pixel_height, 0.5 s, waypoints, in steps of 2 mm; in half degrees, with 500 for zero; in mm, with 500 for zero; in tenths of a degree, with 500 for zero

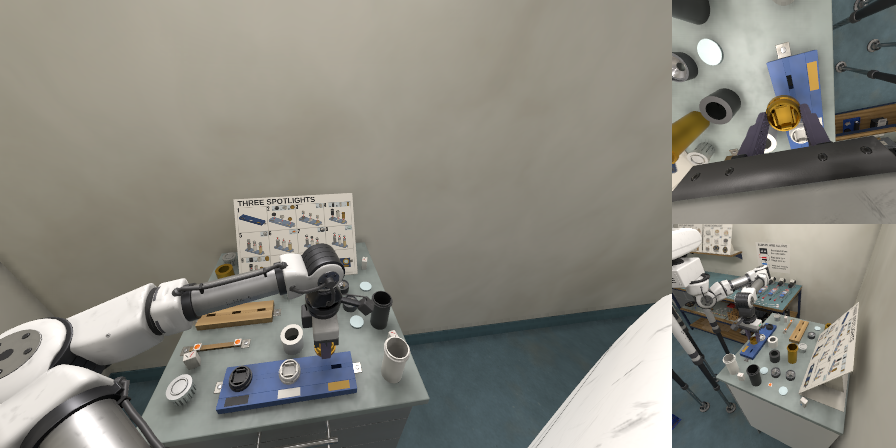R -25 489 300, 0 100 1, 13 1 -99, 44. Base. Camera 1486, 0 51 86, 100 0 0

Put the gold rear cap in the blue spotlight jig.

R337354482500500500490 B500500500
